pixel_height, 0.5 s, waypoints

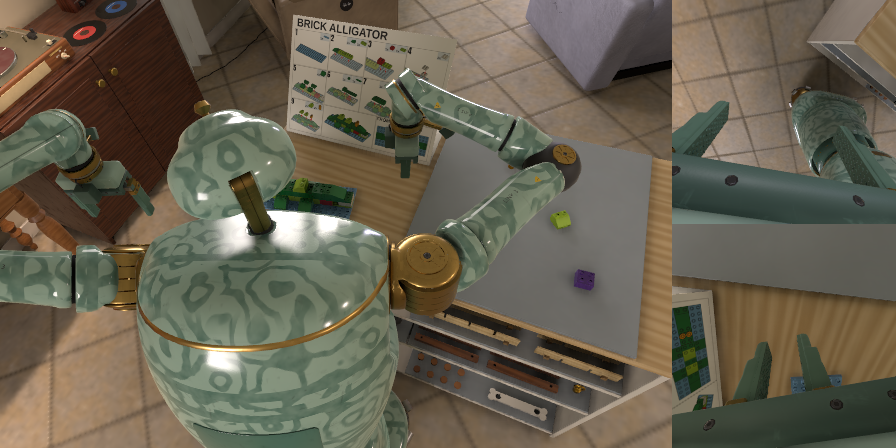R 79 755 666, 0 100 1, -8 1 -100, 28. L -512 661 523, 0 100 0, 100 0 -5, 110. Base. Camera 857, -9 82 56, 99 11 0

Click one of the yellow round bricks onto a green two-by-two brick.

R491162103500487499500 L120208196500500500500 B500500500
